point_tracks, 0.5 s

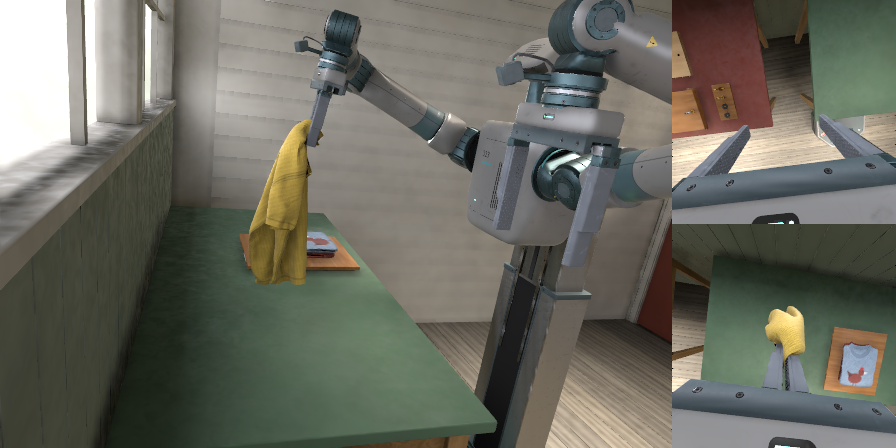R -60 -197 1102, -29 93 22, -27 -30 91, 5. L 260 17 605, -12 95 28, -27 -30 91, 128. Base. Camera 590, 12 -95 -28
0: (324.2, 89.7, 1.075)
1: (311.0, 140.7, 1.091)
2: (308.6, 139.2, 1.114)
10: (557.4, 143.9, 0.572)
11: (500.1, 219.2, 0.673)
12: (576.7, 256.7, 0.538)
base: (0.000, 0.000, 0.000)

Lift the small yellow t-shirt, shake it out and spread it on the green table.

0: (324.4, 89.3, 1.075)
1: (310.9, 140.1, 1.093)
2: (309.0, 139.0, 1.111)
10: (558.1, 143.9, 0.572)
11: (500.5, 219.2, 0.673)
12: (577.2, 256.7, 0.537)
